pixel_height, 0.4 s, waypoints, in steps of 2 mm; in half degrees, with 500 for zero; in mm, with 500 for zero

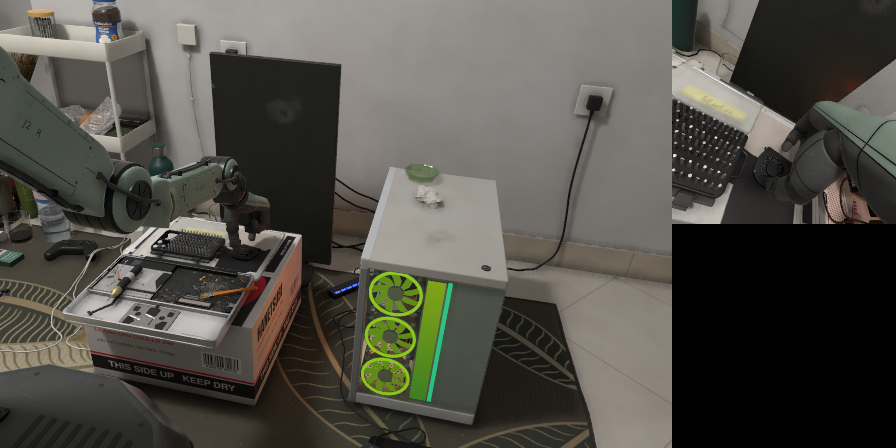R -189 676 1106, 0 100 0, 37 0 93, 28, tips 19 23 149, 20 89 150, 8 52 89, -14 48 80. Camera 943, 2 49 87, 100 -5 0

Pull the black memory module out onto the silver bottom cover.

R239233149500500500485t500511500i501489500m500500500r500500500
